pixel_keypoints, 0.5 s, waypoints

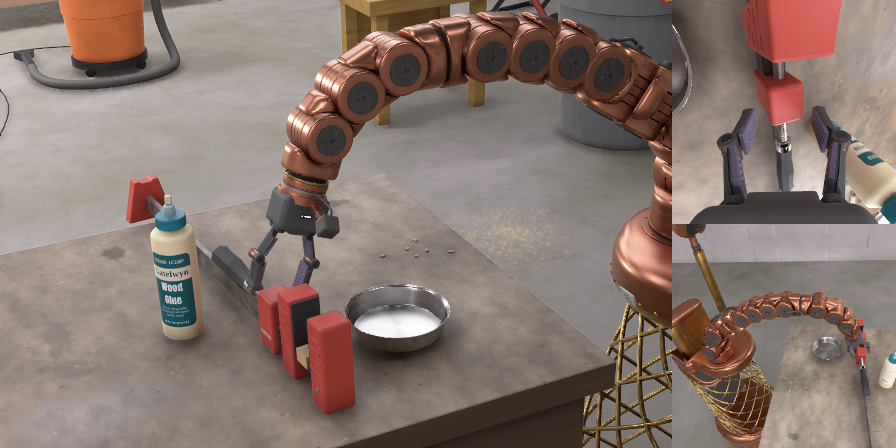R -82 83 1469, -27 93 25, -84 -10 -53, 63. Camera 812, -4 -90 -44

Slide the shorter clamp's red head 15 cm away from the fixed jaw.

R461485495467607496417604496
